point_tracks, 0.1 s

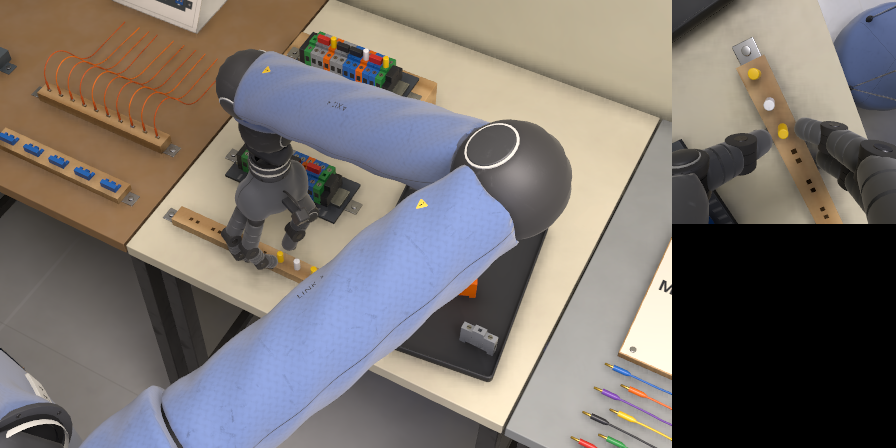R -92 34 1619, 0 64 77, -85 41 -34, 31, tips 0 -23 177, 15 19 178, -15 42 178. Base. Camera 2181, -2 -60 -80
0: (271.4, 193.6, 1.527)
1: (289.6, 238.1, 1.628)
2: (261.2, 251.9, 1.611)
3: (0.000, -0.023, 0.177)
4: (0.015, 0.019, 0.178)
5: (-0.015, 0.042, 0.178)
base: (0.000, 0.000, 0.000)

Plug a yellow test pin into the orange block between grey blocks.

0: (271.1, 195.7, 1.531)
1: (289.1, 239.9, 1.632)
2: (260.9, 253.6, 1.615)
